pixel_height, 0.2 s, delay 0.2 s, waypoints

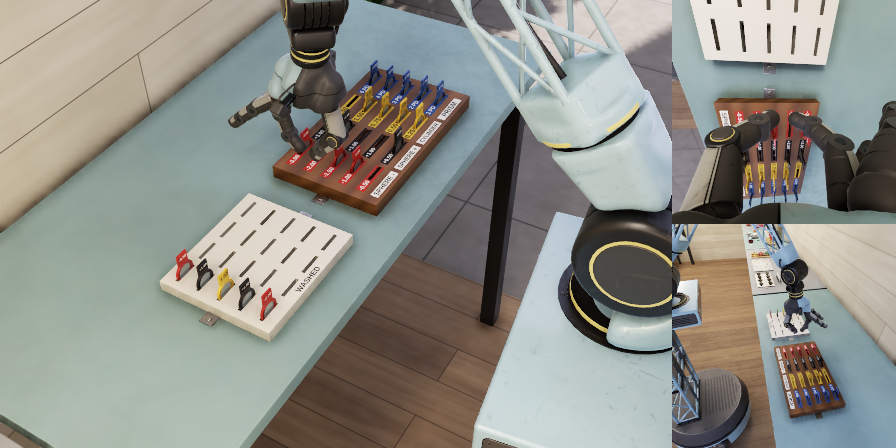R -83 884 1125, -9 99 6, -84 -11 53, 11, tips 0 -18 176, 30 124 157, 0 16 178, -30 122 160. Camera 996, -3 69 73, 100 4 0

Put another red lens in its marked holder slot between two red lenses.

R292185112499500501501t500501500i500500500m500500500r500503497
